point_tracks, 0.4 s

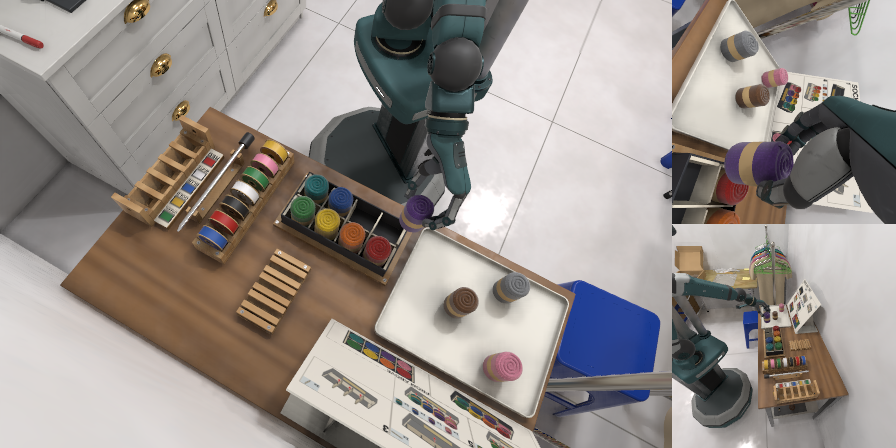R 151 -31 735, -47 57 67, 54 79 -29, 44, tips 15 17 124, 21 76 125, 4 76 125. Base. Camera 1632, 7 -38 -92
0: (467.5, 159.2, 0.655)
1: (410.0, 191.3, 0.745)
2: (431.9, 219.4, 0.726)
3: (0.015, 0.017, 0.124)
4: (0.021, 0.076, 0.125)
5: (0.004, 0.076, 0.125)
base: (0.000, 0.000, 0.000)

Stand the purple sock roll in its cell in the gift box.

0: (418.6, 150.2, 0.683)
1: (369.9, 180.7, 0.773)
2: (381.9, 202.7, 0.757)
3: (0.016, 0.030, 0.122)
4: (0.021, 0.067, 0.124)
5: (0.004, 0.073, 0.125)
